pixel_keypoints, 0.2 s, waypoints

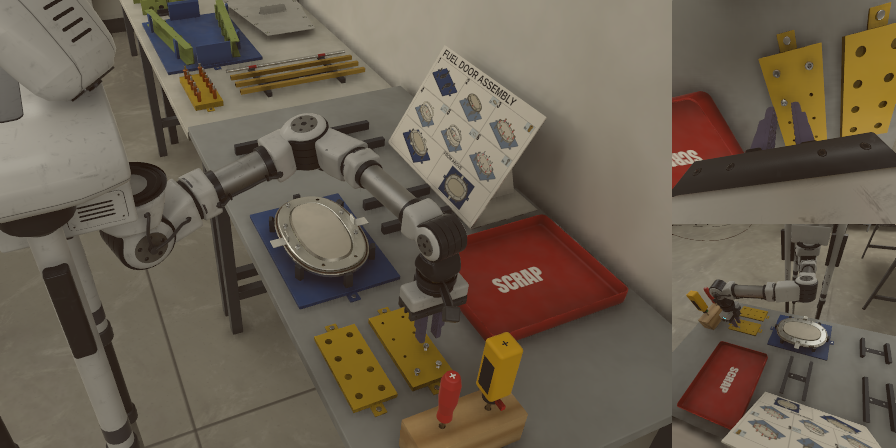R 168 198 1174, -1 79 62, -92 24 -32, 22. Base. Camera 1788, 1 -79 -62

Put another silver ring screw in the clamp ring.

R596594505600659504581669504 B500500500
